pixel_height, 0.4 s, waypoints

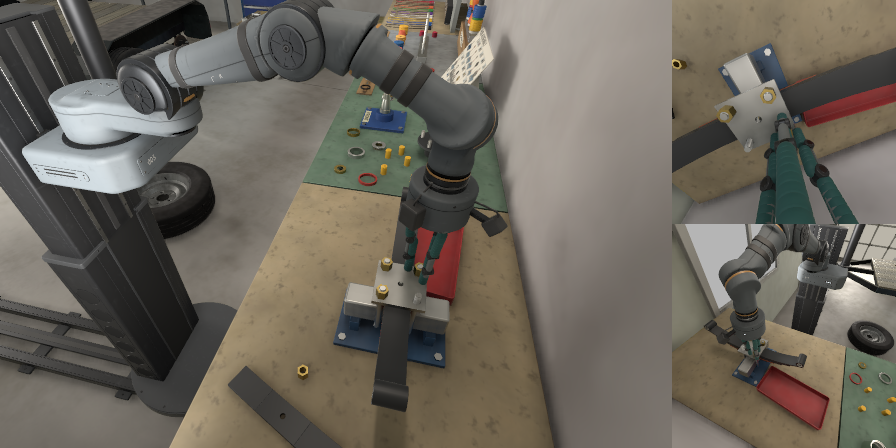R 165 510 434, -1 100 0, -11 0 99, 28. Base. Camera 669, 1 68 73, 100 -2 0

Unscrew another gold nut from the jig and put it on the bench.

R420267159500535500486 B500500500
